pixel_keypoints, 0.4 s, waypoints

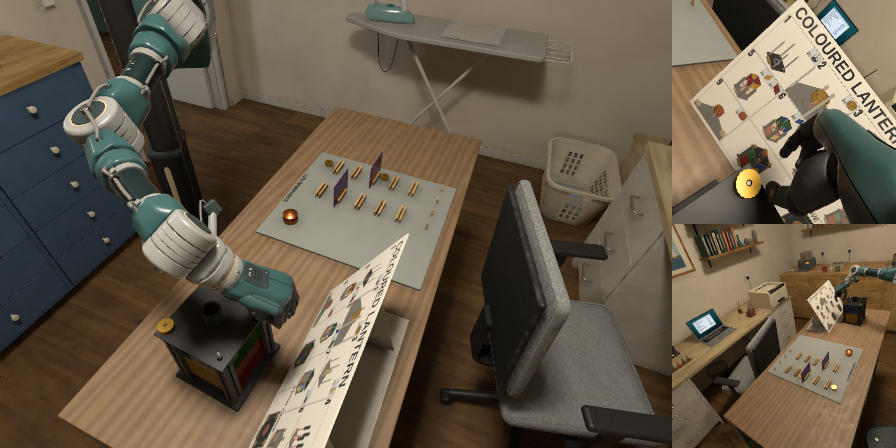R -107 153 676, -2 72 70, 100 -2 4, 18, tips 15 24 124, 15 70 125, 7 42 73, -9 33 67, -21 39 59. Base. Camera 769, 2 -71 -70

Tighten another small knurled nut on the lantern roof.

R412550524409618521433617521t500498501i501500501m500500499r500500500l500500500 B500500500
